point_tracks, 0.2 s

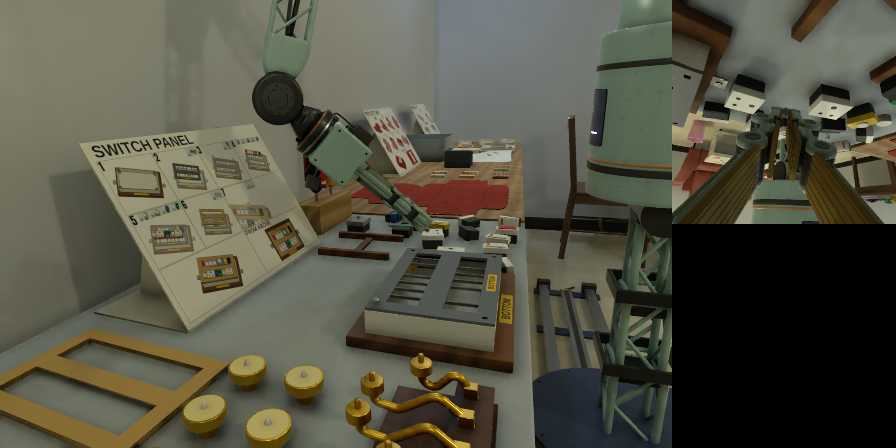R 156 -11 850, 76 59 27, -9 -32 94, 8. Base. Camera 304, -5 -96 -26
0: (370.3, 178.1, 0.818)
1: (418.4, 219.3, 0.837)
2: (414.6, 214.8, 0.863)
base: (0.000, 0.000, 0.000)

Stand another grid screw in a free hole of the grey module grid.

0: (380.5, 157.5, 0.759)
1: (423.6, 208.2, 0.789)
2: (421.3, 201.6, 0.813)
